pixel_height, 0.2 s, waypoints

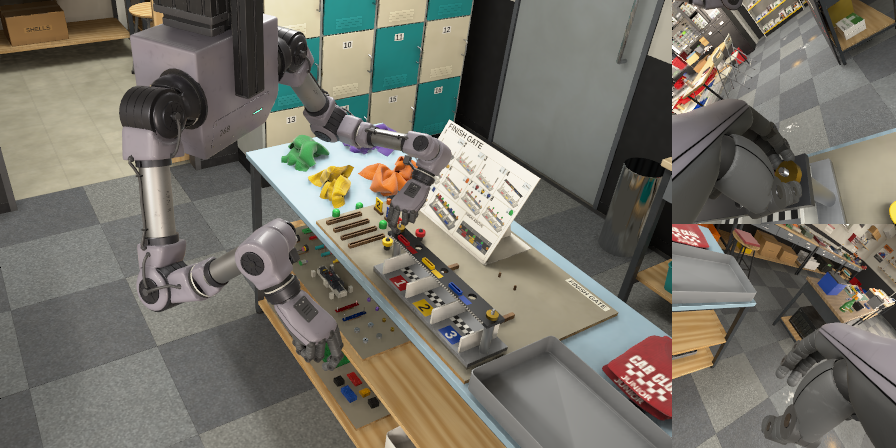R -1 879 854, 0 100 0, 87 0 -50, 43, tips 15 18 124, 23 76 125, 5 76 125, -11 40 65, -27 38 59. L 223 1038 1513, -2 100 -1, 67 2 74, 20, tips 15 -29 124, 22 -64 125, 5 -65 125, -12 -43 56, -28 -40 51. Base. Camera 1203, 2 57 82, 100 -4 0

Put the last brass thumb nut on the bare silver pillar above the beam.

R314354324500500500499t500500500i500501500m500500500r500500500l500500500 L398224166501500501486t501488497i500506499m500505498r500501501l500500500 B500500500
